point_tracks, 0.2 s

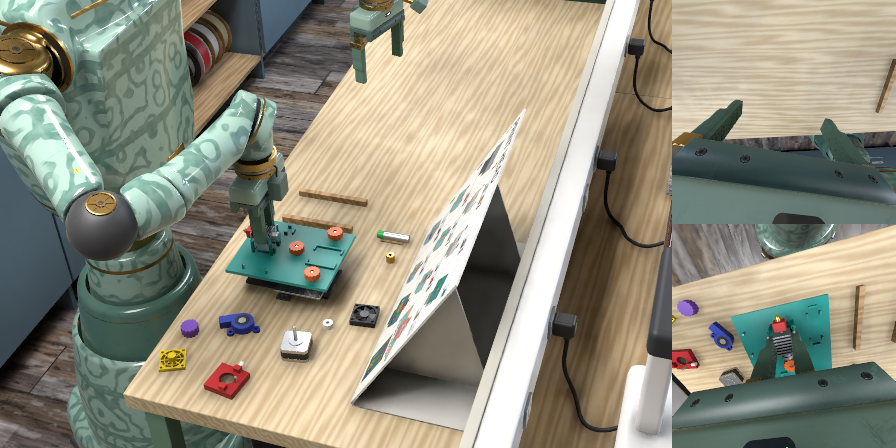R -116 11 1573, 6 79 61, 34 -59 73, 21. L 83 -307 1863, 7 79 61, -60 52 -61, 110. Base. Camera 1055, -6 -79 -61
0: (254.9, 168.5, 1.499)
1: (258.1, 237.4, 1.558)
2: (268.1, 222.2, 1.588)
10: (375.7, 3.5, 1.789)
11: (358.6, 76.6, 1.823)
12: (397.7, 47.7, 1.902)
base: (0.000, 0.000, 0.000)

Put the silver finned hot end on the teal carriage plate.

0: (255.6, 171.4, 1.502)
1: (259.6, 238.8, 1.563)
2: (268.0, 226.0, 1.588)
